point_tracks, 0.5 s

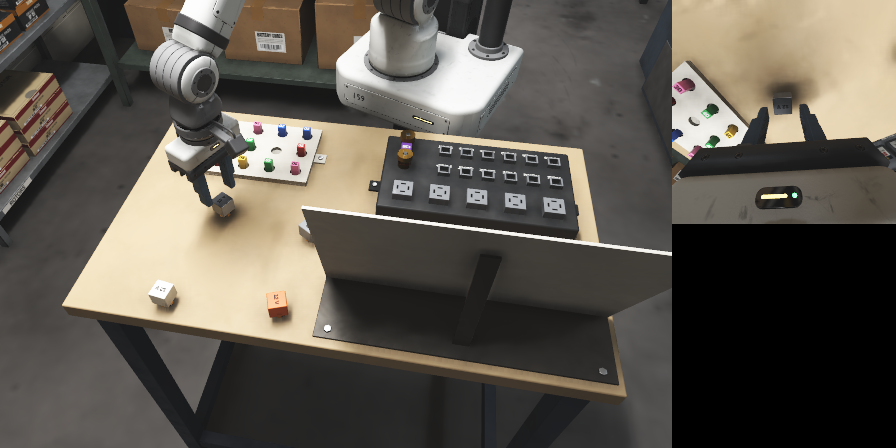R -197 -58 865, 2 64 76, -61 62 -50, 42. Base. Camera 679, -2 -65 -76
0: (200.7, 132.0, 0.773)
1: (229.5, 177.6, 0.881)
2: (202.6, 199.2, 0.849)
base: (0.000, 0.000, 0.000)

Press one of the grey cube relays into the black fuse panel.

0: (199.3, 134.6, 0.776)
1: (228.1, 179.9, 0.883)
2: (201.0, 201.4, 0.852)
